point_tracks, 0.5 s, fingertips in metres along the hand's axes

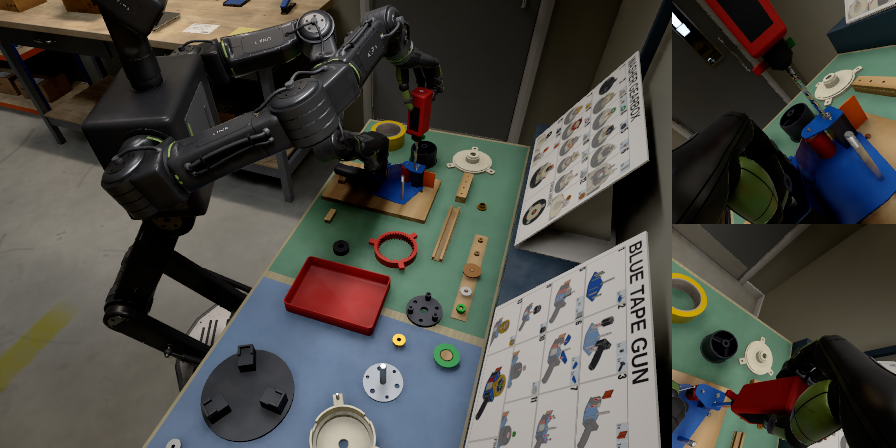R 190 -289 1028, 24 80 55, 63 -56 55, 35, tips 15 20 124, 20 70 125, 4 71 125, -11 70 122, -27 86 110. L 125 -157 1170, 32 48 82, -62 76 -20, 0, tips 21 -44 80, 17 -51 125, 6 -43 75, -10 -40 66, -22 -39 60. Base. Camera 799, -7 -71 -70
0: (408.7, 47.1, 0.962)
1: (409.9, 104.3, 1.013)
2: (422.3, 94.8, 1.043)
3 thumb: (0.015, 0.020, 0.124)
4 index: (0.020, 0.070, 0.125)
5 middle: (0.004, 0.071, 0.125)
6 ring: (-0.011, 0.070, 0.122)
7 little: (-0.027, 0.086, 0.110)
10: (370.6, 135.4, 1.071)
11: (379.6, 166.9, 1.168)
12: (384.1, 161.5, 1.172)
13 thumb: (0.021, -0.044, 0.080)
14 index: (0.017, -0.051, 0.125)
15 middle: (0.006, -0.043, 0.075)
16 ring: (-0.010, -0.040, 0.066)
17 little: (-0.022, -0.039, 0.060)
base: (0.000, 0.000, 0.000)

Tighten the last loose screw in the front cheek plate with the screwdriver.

0: (411.1, 44.5, 0.959)
1: (414.0, 100.7, 1.013)
2: (423.0, 93.8, 1.035)
3 thumb: (0.017, 0.065, 0.105)
4 index: (0.020, 0.044, 0.116)
5 middle: (0.005, 0.057, 0.120)
6 ring: (-0.011, 0.064, 0.121)
7 little: (-0.028, 0.087, 0.110)
10: (370.9, 136.9, 1.075)
11: (379.4, 168.3, 1.172)
12: (384.0, 162.9, 1.176)
14 index: (0.016, -0.055, 0.126)
16 ring: (-0.010, -0.040, 0.067)
